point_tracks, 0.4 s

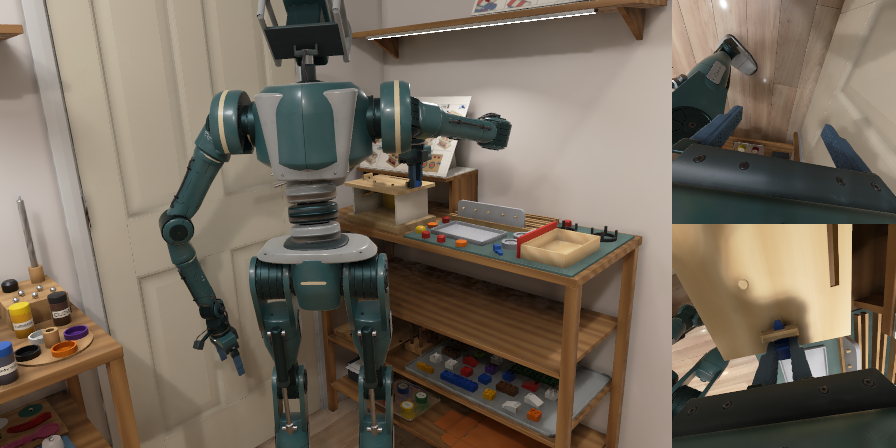R 265 -135 1765, 7 96 27, 78 -22 58, 17. L -332 444 1693, 21 90 39, -62 -18 77, 110. Base. Camera 1387, -6 -96 -28
0: (413.9, 146.2, 1.732)
1: (410.9, 183.3, 1.755)
2: (418.7, 181.4, 1.776)
10: (219.6, 331.6, 1.647)
11: (221.6, 354.9, 1.743)
12: (240.6, 370.6, 1.643)
base: (0.000, 0.000, 0.000)

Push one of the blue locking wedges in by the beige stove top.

0: (413.6, 145.9, 1.733)
1: (412.4, 182.5, 1.761)
2: (416.5, 181.4, 1.772)
10: (219.6, 331.7, 1.647)
11: (221.5, 354.9, 1.743)
12: (240.6, 370.6, 1.643)
